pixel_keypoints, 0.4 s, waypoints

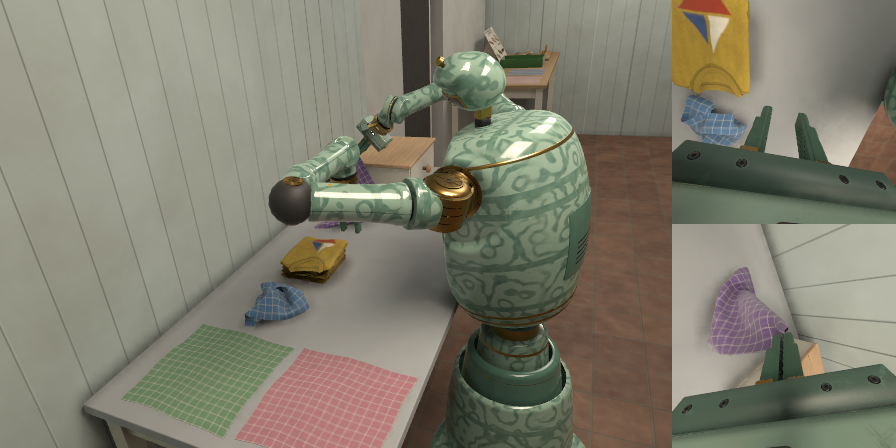R 75 -243 1682, -52 52 68, -66 -75 7, 2. L 39 8 1329, 13 86 50, 88 13 -45, 31. Base. Camera 1558, -9 -90 -43

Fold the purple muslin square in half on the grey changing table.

R543333454525376456519366457 L508443500 B500500500
